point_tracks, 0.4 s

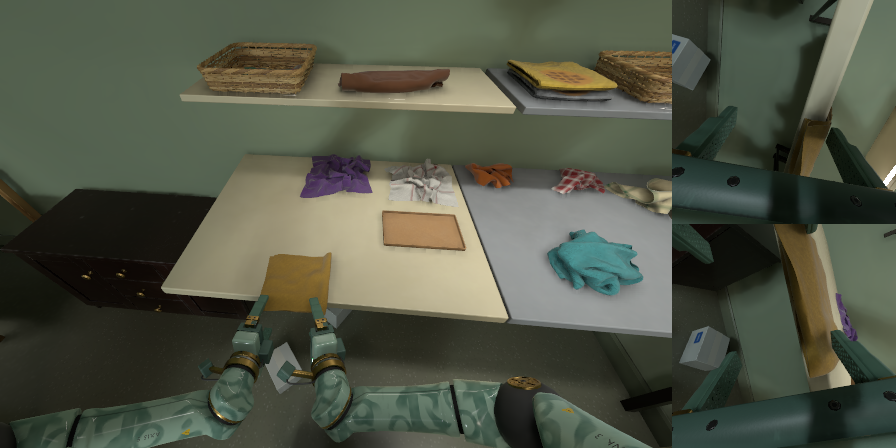R -53 234 640, -27 -43 86, 4 -90 -43, 99. L -174 229 648, 9 -44 90, 3 -90 -44, 99. Base. Head 6 46. Camera 1408, 0 -70 -72
0: (324.8, 362.5, 0.537)
1: (313.1, 336.3, 0.666)
2: (313.2, 300.0, 0.615)
10: (245.1, 359.7, 0.540)
11: (261.9, 297.1, 0.622)
12: (266.3, 333.0, 0.674)
base: (0.000, 0.000, 0.000)
head: (0.101, 0.800)

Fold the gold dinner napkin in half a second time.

0: (324.9, 356.4, 0.534)
1: (313.2, 328.3, 0.659)
2: (313.3, 298.0, 0.617)
10: (245.1, 353.7, 0.537)
11: (262.4, 294.9, 0.623)
12: (266.1, 324.6, 0.666)
